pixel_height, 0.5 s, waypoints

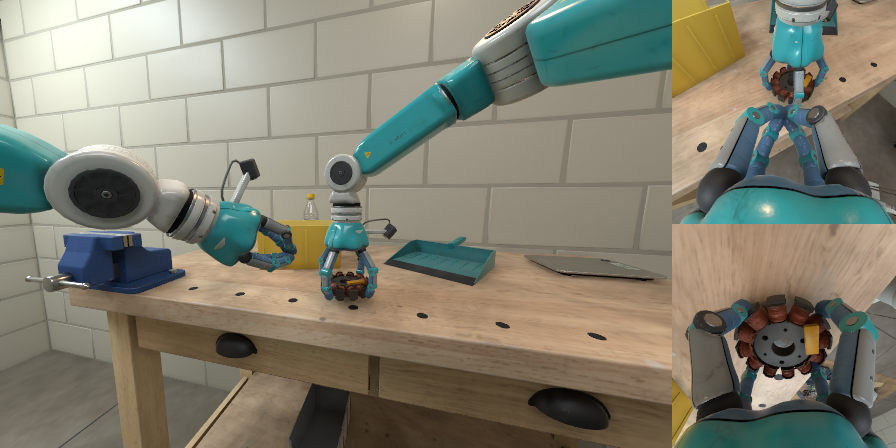R 20 172 426, 0 100 -1, -61 -1 -79, 89, tips 0 -52 123, 50 0 123, 0 51 123, -52 0 123. L -79 87 349, 60 46 65, 74 -63 -24, 2, tips 0 8 123, 7 0 123, 0 -7 123, -7 0 123. Camera 201, 0 12 99, 100 0 0

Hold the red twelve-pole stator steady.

R345283031501457501486t500519498i470500495m500470495r530500496 L285252114500500500498t500495498i495500497m500507497r505500497
